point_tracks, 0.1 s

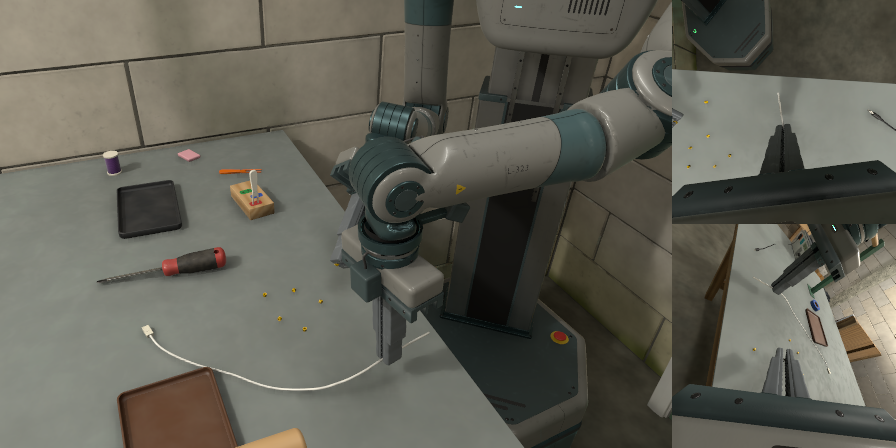R 11 52 859, -34 86 -38, -76 -49 -43, 6. L 68 162 715, 5 80 60, 56 47 -68, 3. Camera 583, 1 -83 -56
0: (366.8, 191.6, 0.904)
1: (348.1, 260.4, 0.864)
2: (335.7, 252.8, 0.853)
10: (388.7, 280.3, 0.643)
11: (393.6, 354.6, 0.707)
12: (382.5, 343.5, 0.722)

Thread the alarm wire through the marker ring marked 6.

0: (382.7, 196.7, 0.886)
1: (367.1, 267.7, 0.845)
2: (358.1, 259.7, 0.827)
10: (388.8, 280.3, 0.643)
11: (394.3, 355.3, 0.706)
12: (382.0, 343.0, 0.723)
